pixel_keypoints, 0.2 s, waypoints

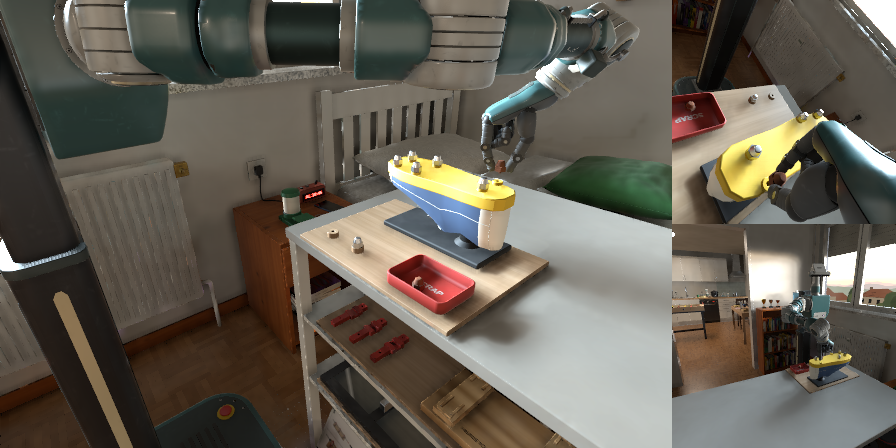R 287 -105 670, 4 89 45, -93 -14 34, 5, tips 16 32 124, 16 59 126, 7 45 62, -10 43 56, -22 42 50. Base. Camera 397, -4 -89 -45

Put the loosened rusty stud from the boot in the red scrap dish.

R670285463664398467652396466t500516495i502482493m500500500r500499500l500500500 B500500500
